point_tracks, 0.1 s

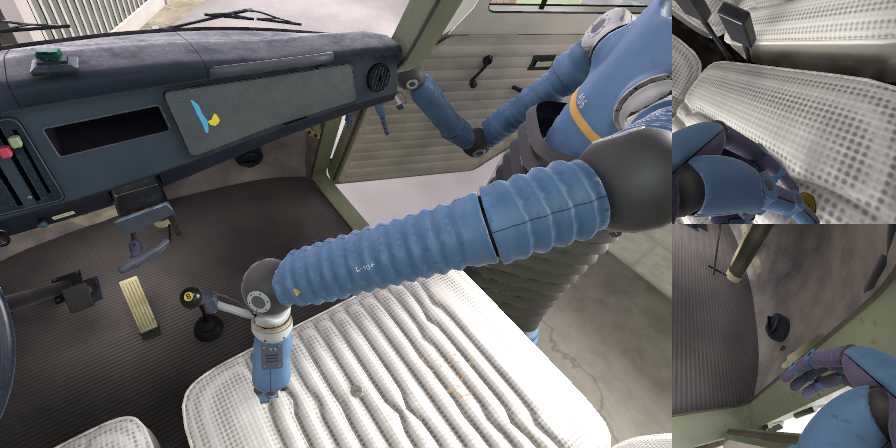R 114 -339 1339, -9 66 74, -96 -24 10, 116, tips 15 -27 139, 23 111 142, 6 111 142, -11 111 137. L -130 283 718, -12 47 88, -10 -88 46, 7, tips 17 -26 144, 15 -62 142, 6 -35 81, -9 -32 70. Camera 752, 9 -66 -74
0: (372.6, 96.4, 1.250)
1: (386.0, 131.5, 1.332)
2: (348.5, 123.1, 1.346)
3: (0.015, -0.027, 0.139)
4: (0.023, 0.111, 0.142)
5: (0.006, 0.111, 0.142)
6: (-0.011, 0.111, 0.137)
10: (263.3, 363.2, 0.613)
11: (266.2, 364.5, 0.724)
12: (266.5, 379.8, 0.712)
13: (0.017, -0.026, 0.144)
14: (0.015, -0.062, 0.142)
15: (0.006, -0.035, 0.081)
16: (-0.009, -0.032, 0.070)

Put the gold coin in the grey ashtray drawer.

0: (372.6, 96.5, 1.250)
1: (385.8, 131.6, 1.332)
2: (348.4, 123.2, 1.346)
10: (262.8, 361.1, 0.616)
11: (265.9, 362.7, 0.728)
12: (266.2, 377.7, 0.716)
13: (0.016, -0.020, 0.142)
14: (0.015, -0.062, 0.143)
15: (0.006, -0.035, 0.082)
16: (-0.009, -0.032, 0.069)
